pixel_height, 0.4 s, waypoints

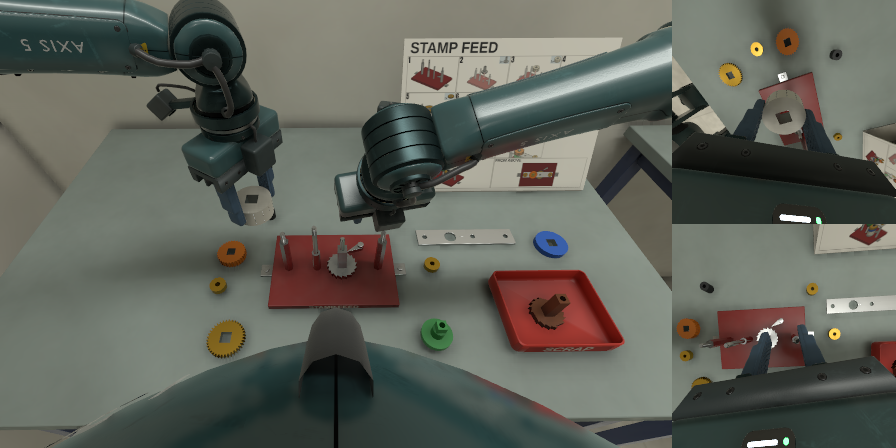R 55 361 326, -1 89 45, 98 -7 17, 38. L -117 327 316, 0 100 0, 52 0 86, 53. Base. Head 0 50. Camera 510, 0 77 64, 100 0 0

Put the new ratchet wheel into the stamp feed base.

R443209139483453480512 L326204175500500500490 B500500500
